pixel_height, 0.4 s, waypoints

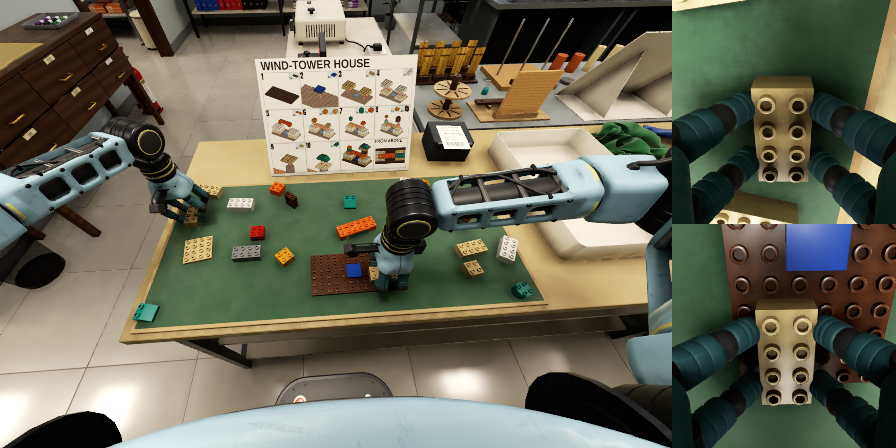R 105 496 229, 0 100 3, -8 -3 100, 25, tips 19 -19 129, 19 22 131, -19 22 131, -19 -19 130. L -368 501 396, 0 100 0, -99 0 -11, 24, tips 19 19 130, 19 -21 131, -19 -21 131, -19 20 131. Base. Head -4 54. Camera 532, 0 81 59, 100 0 0

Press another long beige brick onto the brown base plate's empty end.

R388267054500494501518t500488501i500512500m500512500r500487501 L194207068500486500485t500469484i500545468m500546467r500455468 B500500500
